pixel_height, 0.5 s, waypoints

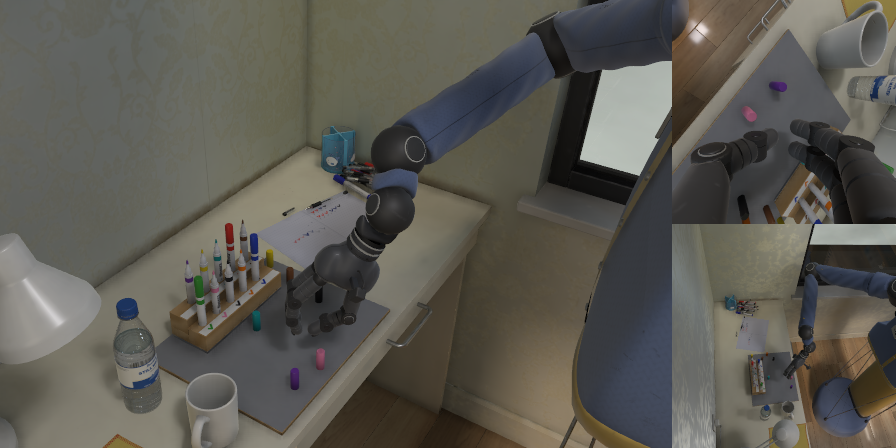R -26 818 913, -49 87 -3, -87 -49 -9, 12, tips 0 -18 177, 15 17 178, -15 17 178. Base. Camera 922, 2 56 83, 100 -3 0

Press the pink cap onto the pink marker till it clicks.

R317330091524427451501t500500500i500500500 B500500499
